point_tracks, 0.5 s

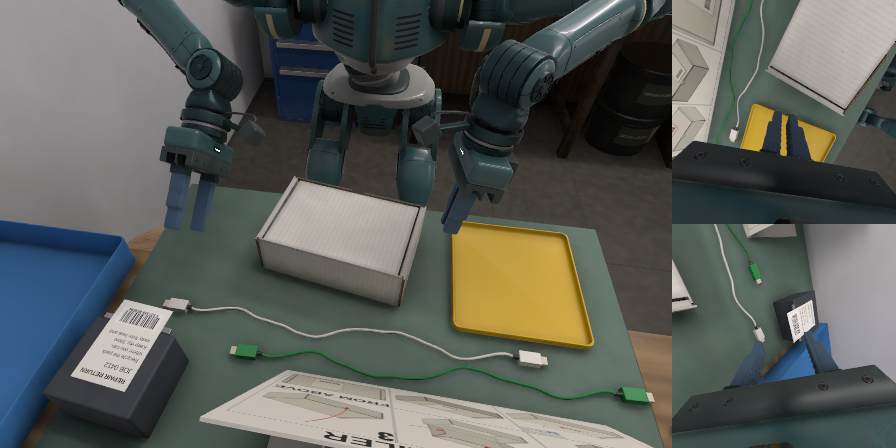R -209 -3 597, -18 98 -2, -19 -5 -98, 55. L 163 -4 600, -18 78 60, 5 -61 79, 9. Base. Camera 585, -1 -67 -74
0: (202.2, 137.0, 0.599)
1: (199.5, 222.2, 0.634)
2: (170.8, 219.2, 0.560)
10: (484.0, 144.6, 0.527)
11: (448.8, 214.2, 0.611)
12: (452.1, 226.3, 0.588)
base: (0.000, 0.000, 0.000)

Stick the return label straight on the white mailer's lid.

0: (184.7, 186.6, 0.625)
1: (170.9, 270.7, 0.628)
2: (143.0, 259.6, 0.557)
10: (461.1, 153.0, 0.506)
11: (443.0, 217.2, 0.600)
12: (441.0, 227.1, 0.587)
